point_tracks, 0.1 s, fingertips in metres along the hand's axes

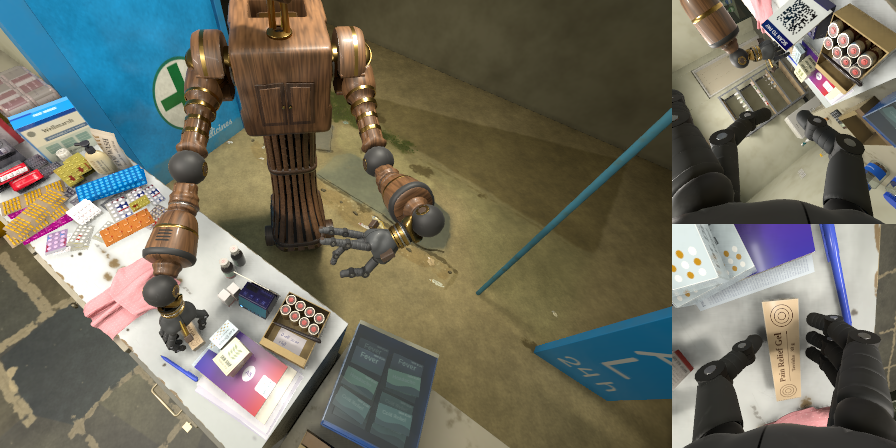R -434 325 895, -5 70 71, -72 47 -51, 51, tips 0 -35 145, 23 34 147, 0 34 147, -23 34 146. L 12 104 743, -86 48 17, 50 72 49, 29, tips 0 24 145, 23 -103 129, 0 -23 147, -23 -102 129. Camera 978, 5 -52 -85
0: (175.7, 312.7, 0.809)
1: (200.3, 324.6, 0.913)
2: (177.1, 340.4, 0.877)
3 thumb: (0.000, -0.035, 0.145)
4 index: (0.023, 0.034, 0.147)
5 middle: (0.000, 0.034, 0.147)
6 ring: (-0.023, 0.034, 0.146)
10: (383.3, 242.6, 0.722)
11: (344.8, 271.7, 0.755)
12: (335.1, 258.8, 0.731)
13 thumb: (0.000, 0.024, 0.145)
14 index: (0.023, -0.103, 0.129)
15 middle: (0.000, -0.023, 0.147)
16 ring: (-0.023, -0.102, 0.129)

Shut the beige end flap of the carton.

0: (173.5, 311.9, 0.796)
1: (198.9, 324.0, 0.900)
2: (175.0, 340.1, 0.864)
3 thumb: (0.000, -0.036, 0.145)
10: (383.4, 242.7, 0.722)
11: (344.9, 271.7, 0.755)
12: (335.2, 258.8, 0.731)
14 index: (0.023, -0.104, 0.129)
